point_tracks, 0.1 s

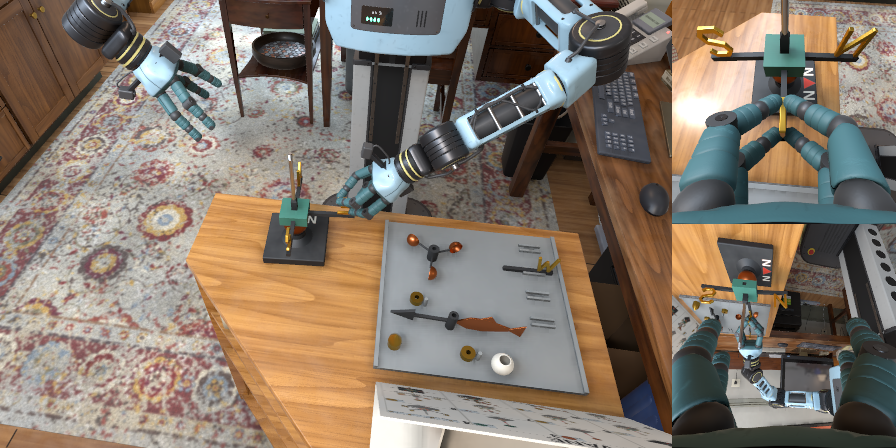R -242 -217 873, 64 47 61, -7 -75 66, 112, tips 19 -66 131, 19 66 131, -19 66 131, -19 -66 131. L 25 -42 931, -74 42 53, 6 -74 67, 0, tips 18 7 130, 19 -9 131, -19 -8 130, -19 7 130. Base. Camera 1584, 1 -66 -75
0: (147.8, 62.1, 0.800)
1: (200.6, 127.9, 0.830)
2: (208.2, 86.2, 0.917)
3: (0.019, -0.066, 0.131)
4: (0.019, 0.066, 0.131)
5: (-0.019, 0.066, 0.131)
6: (-0.019, -0.066, 0.131)
10: (396.5, 173.1, 0.867)
11: (347.8, 198.2, 0.938)
12: (347.4, 205.4, 0.924)
13: (0.018, 0.007, 0.130)
14: (0.019, -0.009, 0.131)
15: (-0.019, -0.008, 0.130)
16: (-0.019, 0.007, 0.130)
base: (0.000, 0.000, 0.000)

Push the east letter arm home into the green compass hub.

0: (147.9, 62.0, 0.800)
1: (200.7, 127.8, 0.830)
2: (208.3, 86.2, 0.917)
10: (393.8, 172.4, 0.867)
11: (345.7, 197.7, 0.938)
12: (345.2, 204.9, 0.925)
13: (0.018, -0.018, 0.115)
14: (0.019, 0.029, 0.102)
15: (-0.019, 0.027, 0.105)
16: (-0.019, -0.026, 0.106)
